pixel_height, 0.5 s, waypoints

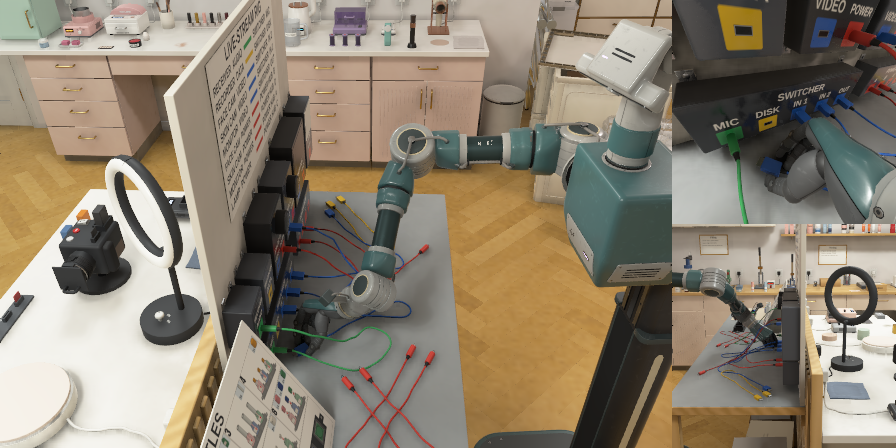R -101 960 901, -40 87 -29, -60 -1 80, 21, tips 21 17 124, 21 60 125, 4 46 117, -10 40 66, -21 39 60. Base. Camera 972, -2 58 81, 100 3 0

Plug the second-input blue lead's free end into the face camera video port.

R303342013505496494501t500500500i500500500m501501501r500500499l500500500 B500500500
